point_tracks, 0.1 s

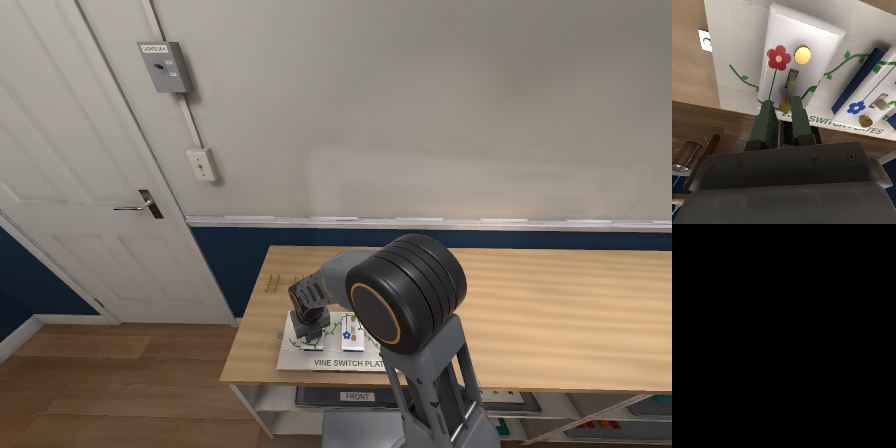R -69 316 649, 0 80 60, 91 -24 33, 19. Base. Camera 730, 0 -80 -60
0: (308.4, 308.4, 0.577)
1: (304.8, 334.7, 0.643)
2: (317.7, 329.2, 0.656)
base: (0.000, 0.000, 0.000)

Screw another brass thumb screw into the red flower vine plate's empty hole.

0: (308.4, 308.4, 0.577)
1: (306.7, 337.4, 0.637)
2: (315.9, 326.7, 0.662)
